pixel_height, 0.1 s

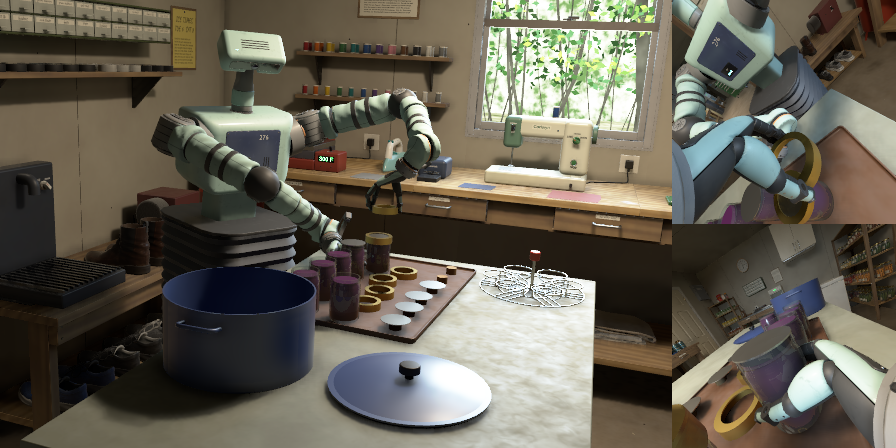R 73 528 1807, 76 34 -55, -58 0 -81, 58, tips 13 2 106, 20 72 105, 5 74 105. L 156 399 1951, 0 100 0, 96 0 -28, 67, tips 13 1 105, 20 -81 107, 5 -78 105. Base. Camera 571, 1 23 97, 100 -5 0

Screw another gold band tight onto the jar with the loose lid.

R354265044500500500485t500521500i499485499m499485497 L384207182500504500485t500475500i499508501m500517498 B500500500
